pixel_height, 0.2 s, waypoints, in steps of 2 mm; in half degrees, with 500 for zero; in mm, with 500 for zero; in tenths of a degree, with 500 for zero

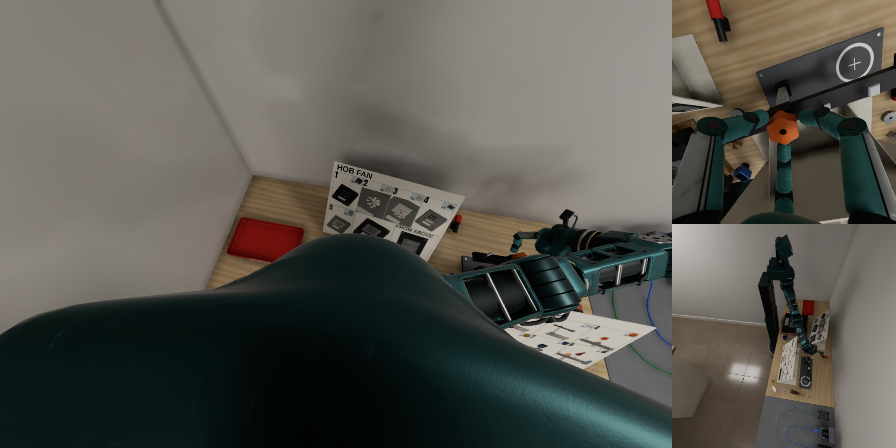R 538 625 173, 1 100 0, 52 0 -86, 43, tips 0 -30 152, 26 15 152, -26 15 152. Base. Camera 1691, 0 91 41, 100 0 0

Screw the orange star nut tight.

R523257532500496500501t500499500i500500500m500500500 B500500500
